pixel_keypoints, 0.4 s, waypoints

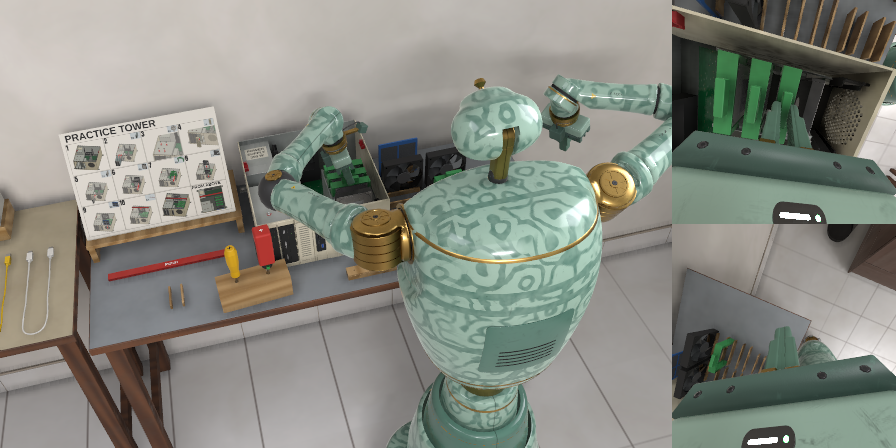R 583 -201 1799, 27 48 83, 75 44 -50, 0. L 36 -127 1948, 30 64 71, 23 67 -70, 11. Base. Camera 2238, -6 -71 -70

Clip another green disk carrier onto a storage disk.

R726339500 L499382499513431501512425497 B500500500
